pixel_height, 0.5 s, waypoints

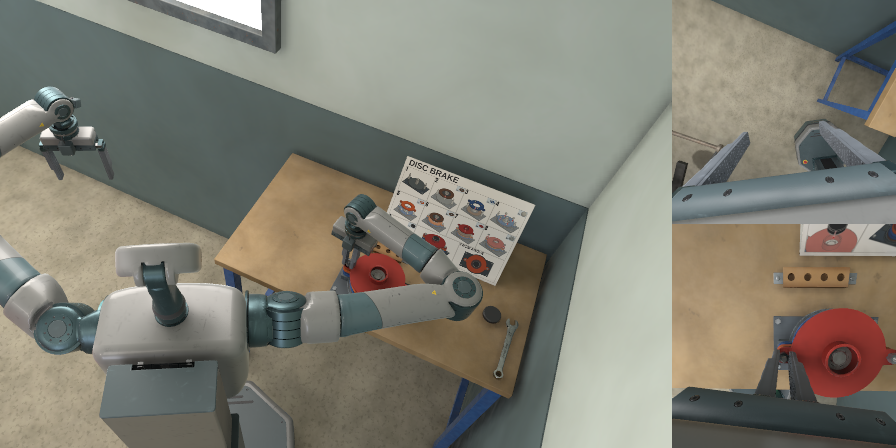R 154 1344 860, -1 100 0, 84 1 -54, 17. L -629 1172 1010, 0 100 0, 100 0 9, 128. Base. Camera 1442, 7 80 60, 100 -8 0

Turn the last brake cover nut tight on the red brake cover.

R348261098501522500491 L085173269 B500500500
